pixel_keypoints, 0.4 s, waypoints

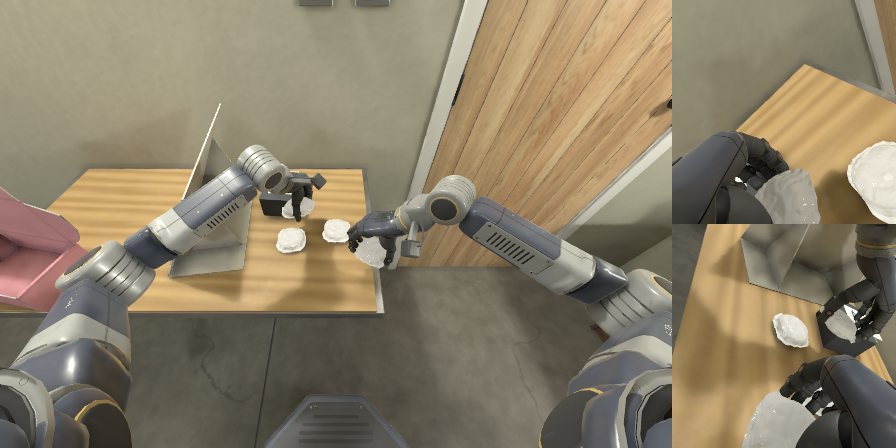R 82 70 597, -1 69 73, -87 -36 33, 69, tips 15 5 124, 21 89 126, 4 89 125, -13 86 121, -27 86 109. L -92 -50 699, 4 66 75, -22 74 -63, 70, tips 15 -4 125, 21 -88 125, 4 -91 125, -12 -88 122, -27 -88 109. Base. Head 0 49. Camera 1366, 0 -66 -75

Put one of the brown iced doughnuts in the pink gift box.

R560486462564556459537526479t500502500i500499500m500500500r500500500 L432443385438516398451481399t500498500i500501500m500500500r500503500l499500500 B500500500 E503500
